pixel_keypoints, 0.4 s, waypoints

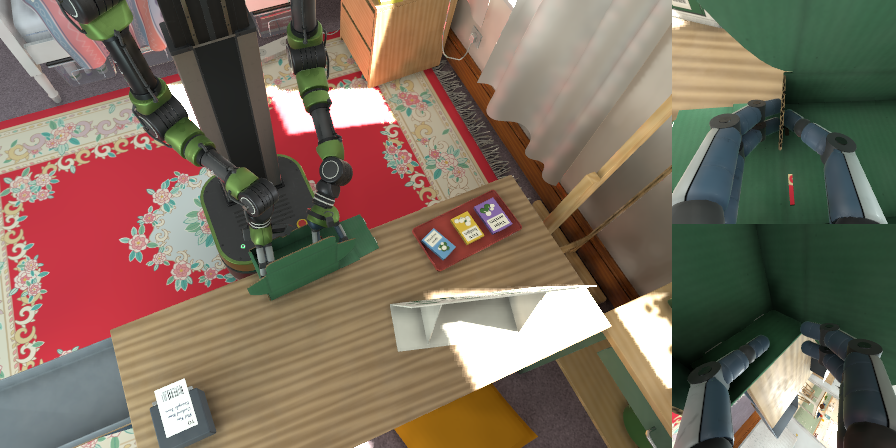R -188 133 1334, 9 96 26, 27 23 -93, 33, tips 0 -24 143, 12 26 146, -12 26 145. L -5 86 1399, 27 93 26, -94 31 -12, 0, tips 0 5 143, 12 -9 146, -12 -8 147. Base. Camera 2198, 1 -42 -91

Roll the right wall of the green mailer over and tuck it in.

R421511500427567508432579496t500486503i500506501m500506501 L485487508493547510500544510t500478488i500521490m500519490 B500500500
